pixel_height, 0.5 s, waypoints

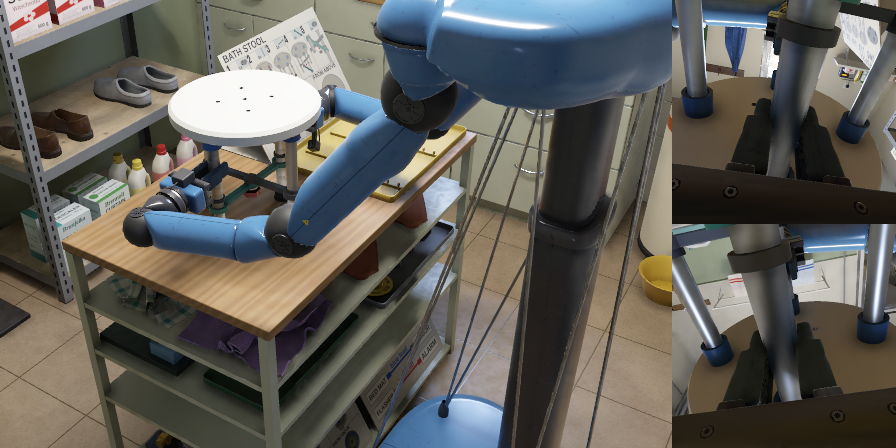R -138 854 1661, -54 -10 -83, 84 0 -55, 24. L -253 854 1480, 54 -11 83, -84 0 55, 24. Base. Camera 1047, 0 56 83, 100 1 0

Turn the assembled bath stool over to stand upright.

R276128190500500500531 L216167191500500500532 B500500500
